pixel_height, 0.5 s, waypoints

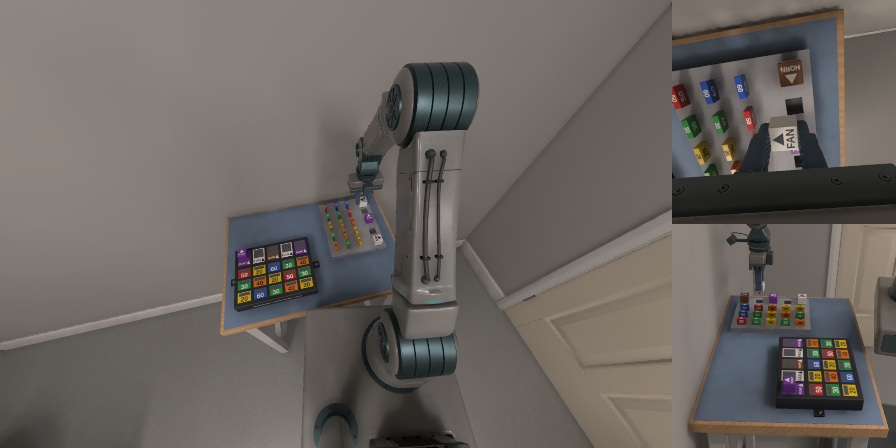R 99 622 559, 0 100 1, 99 0 17, 27. Camera 710, 0 81 59, 100 0 0

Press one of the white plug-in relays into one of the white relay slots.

R322212110499565500473
